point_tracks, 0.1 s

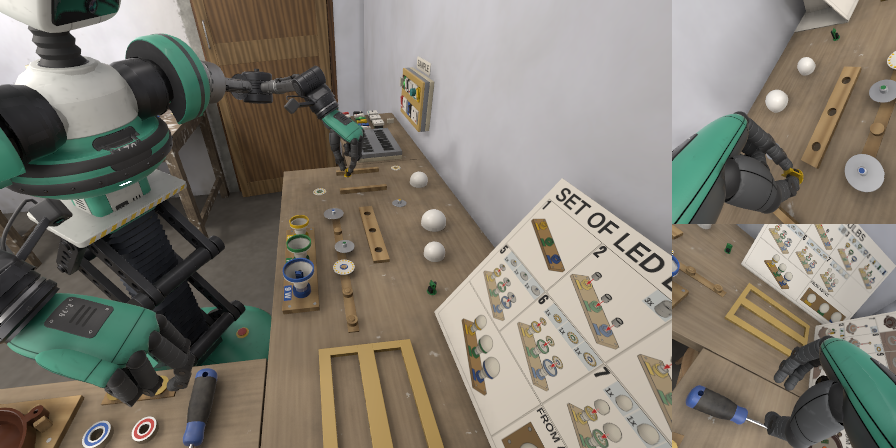R -205 170 370, 7 81 58, 100 -5 -5, 32, tips 15 23 124, 24 71 125, 6 70 125, -10 40 66, -22 39 59. L 28 -148 843, 5 81 59, -86 -26 43, 0, tips 15 -36 124, 16 -58 126, 7 -44 66, -10 -41 59, -21 -41 54. Base. Camera 1297, -6 -81 -58
0: (103.0, 302.3, 0.300)
1: (131.7, 373.9, 0.371)
2: (176.3, 372.9, 0.368)
3: (0.015, 0.023, 0.124)
4: (0.024, 0.071, 0.125)
5: (0.006, 0.070, 0.125)
6: (-0.010, 0.040, 0.066)
7: (-0.022, 0.039, 0.059)
10: (344.2, 119.5, 0.772)
11: (342.4, 165.0, 0.847)
12: (349.3, 166.5, 0.838)
13: (0.015, -0.036, 0.124)
14: (0.016, -0.058, 0.126)
15: (0.007, -0.044, 0.066)
16: (-0.010, -0.041, 0.059)
17: (-0.021, -0.041, 0.054)
base: (0.000, 0.000, 0.000)

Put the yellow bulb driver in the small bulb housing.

0: (102.7, 302.5, 0.300)
1: (131.5, 374.0, 0.371)
2: (176.3, 373.0, 0.368)
5: (0.006, 0.070, 0.126)
7: (-0.021, 0.039, 0.059)
10: (336.0, 124.4, 0.735)
11: (335.3, 171.6, 0.810)
12: (341.8, 173.5, 0.800)
13: (0.016, -0.045, 0.122)
14: (0.017, -0.049, 0.123)
15: (0.007, -0.044, 0.064)
16: (-0.010, -0.042, 0.058)
17: (-0.021, -0.041, 0.052)
